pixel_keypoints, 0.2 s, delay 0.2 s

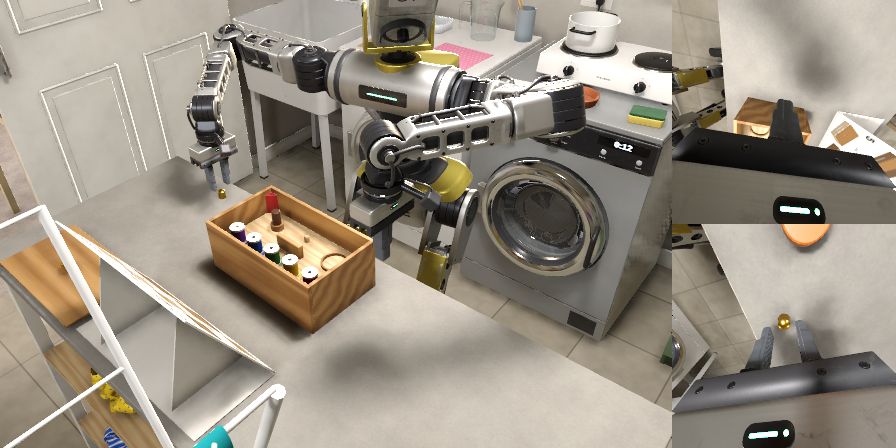R -299 -107 1525, 5 80 60, -69 46 -56, 32. L 80 48 1022, 4 80 59, -69 45 -56, 0. Base. Camera 852, -5 -80 -59

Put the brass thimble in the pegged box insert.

R377380503393435503377447503 L545453500 B500500500
